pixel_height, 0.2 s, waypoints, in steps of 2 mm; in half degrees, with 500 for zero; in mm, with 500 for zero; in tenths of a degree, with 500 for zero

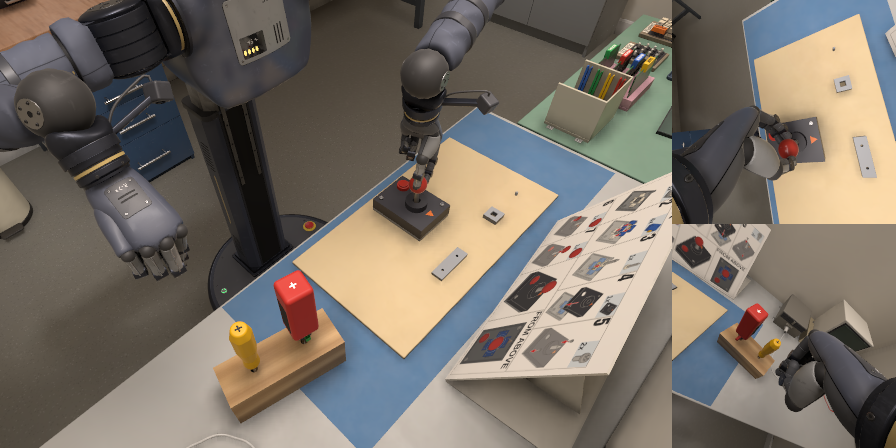R -222 474 343, 0 100 0, 70 0 -71, 0, tips 21 44 80, 17 47 124, 7 43 74, -10 40 67, -22 39 60. L 129 625 627, -18 88 -43, -33 -47 -82, 26, tips 15 -26 124, 24 -67 125, 6 -67 125, -10 -43 56, -22 -41 51. Base. Camera 1585, -4 77 64, 100 5 0

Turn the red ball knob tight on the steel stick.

R178260555500500500501t500500500i499501501m500500500r500500500l500499501 L419179479500498500485t500496499i500501499m500502499r500500500l500500500 B500500500
